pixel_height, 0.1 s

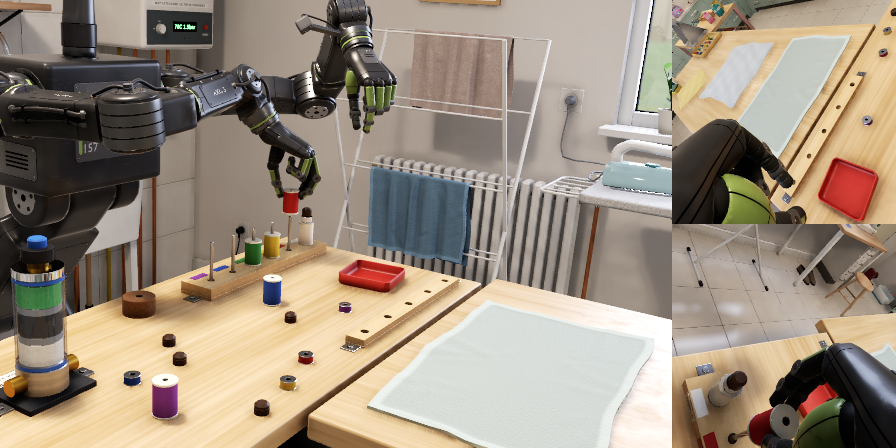R -65 336 1450, 0 100 0, 99 0 15, 23, tips 14 27 124, 23 64 125, 6 66 125, -10 43 55, -22 42 51. L 60 195 1422, 0 100 0, -50 0 87, 8, tips 15 -30 125, 16 -64 126, 6 -43 74, -10 -40 66, -21 -39 59. Base. Camera 476, 2 26 96, 100 -6 0

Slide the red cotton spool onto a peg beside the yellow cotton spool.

R290191137500500500485t501516496i499494498m500490496r500500500l501499501 L361122282500500500501t500500500i500500500m500500500r500500500l500500499 B500500500
